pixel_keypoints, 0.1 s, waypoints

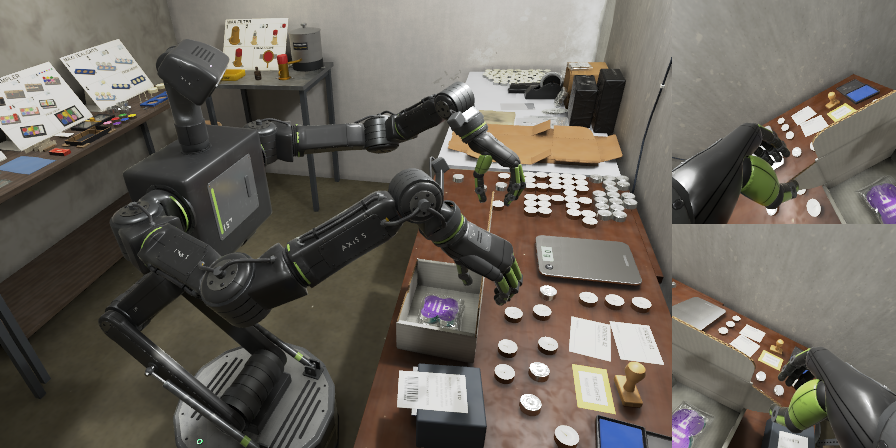R 245 94 787, 15 69 71, 94 11 -31, 34, tips 15 22 124, 21 72 126, 4 72 126, -12 72 122, -27 74 109. L 340 -56 1012, 0 94 34, -94 -12 33, 34, tips 15 -22 124, 21 -71 126, 4 -72 125, -12 -72 122, -28 -74 110. Base. Camera 761, -8 -84 -54

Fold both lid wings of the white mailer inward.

R650514518630583515661590517t500502500i500497500m500497500r500497500l500497500 L664385499645467499669470501t500498500i500502500m500503500r500503500l500503500 B500501500
